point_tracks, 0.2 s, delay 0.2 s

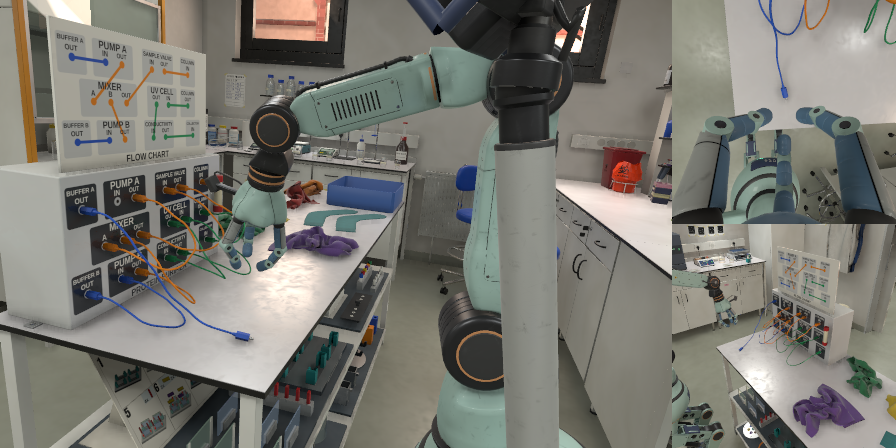R -154 61 777, -27 84 47, 69 -17 70, 32, tips 0 -24 147, 21 12 147, -21 12 147. Base. Camera 455, 8 -96 -25
0: (260.8, 198.5, 0.721)
1: (235.3, 260.7, 0.758)
2: (260.0, 254.1, 0.795)
3: (0.000, -0.024, 0.147)
4: (0.021, 0.012, 0.147)
5: (-0.021, 0.012, 0.147)
base: (0.000, 0.000, 0.000)

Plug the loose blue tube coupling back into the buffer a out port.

0: (243.4, 231.8, 0.751)
1: (249.6, 294.6, 0.795)
2: (274.9, 281.2, 0.817)
